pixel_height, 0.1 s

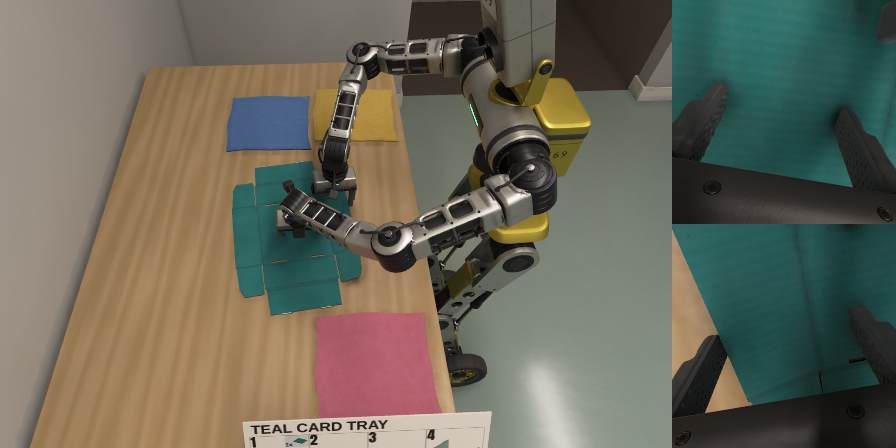R -9 1091 923, -4 100 0, -98 -4 -18, 92. L -102 1111 841, -3 94 34, 100 0 8, 80. Base. Camera 1128, 0 79 61, 100 0 0

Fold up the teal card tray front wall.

R329201046499500501498 L300232003500500500501
